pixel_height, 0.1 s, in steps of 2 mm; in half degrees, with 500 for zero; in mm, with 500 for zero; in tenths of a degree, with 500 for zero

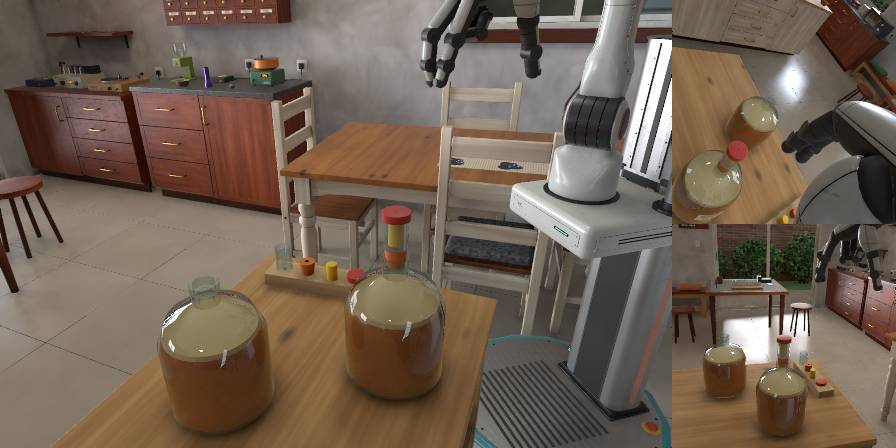R 230 109 759, 0 100 0, -97 0 -23, 136, tips 21 -16 175, 34 148 177, 9 149 178, -14 57 94, -30 55 85. Base. Camera 1426, -2 43 90, 100 4 0

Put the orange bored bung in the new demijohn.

R485069659t500500500i500500500m500500500r500500500l500500500 B510480523
